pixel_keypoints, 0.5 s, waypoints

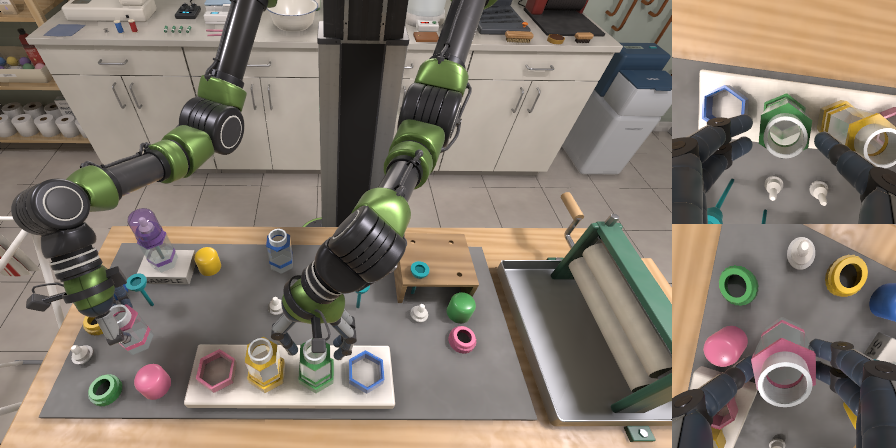R -377 172 664, -2 66 75, -46 -67 58, 44, tips 0 -31 145, 12 31 146, -12 31 146. L -34 201 615, -1 78 63, -100 2 -4, 57, tips 0 37 145, 12 -37 146, -12 -37 146. Base. Camera 734, 2 -66 -75

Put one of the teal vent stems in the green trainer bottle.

R310608409340684427333646417t500516496i500486497m500486497 L513535582497609576525590600t500486498i500512499m500512499 B500500500
